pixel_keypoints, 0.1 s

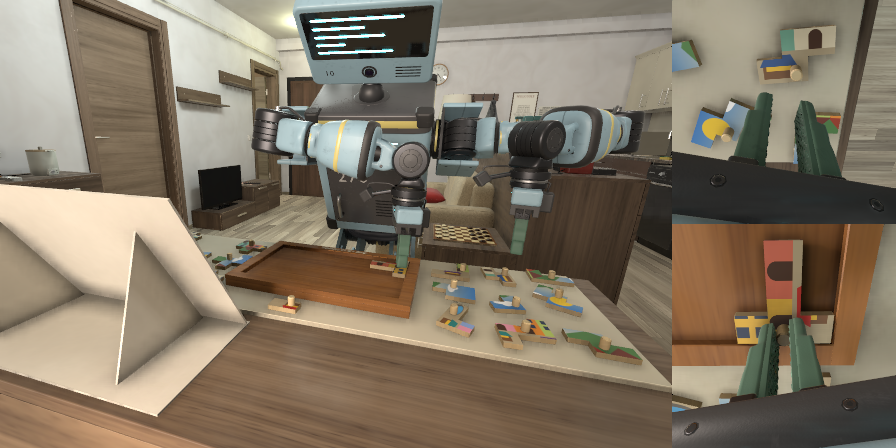R 139 76 677, -4 96 27, 10 -26 96, 11. L 367 45 650, -2 97 26, 49 -22 85, 20. Base. Camera 296, 2 -96 -26

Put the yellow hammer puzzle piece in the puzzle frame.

R570469500565558489564546510 L689444500 B500500500
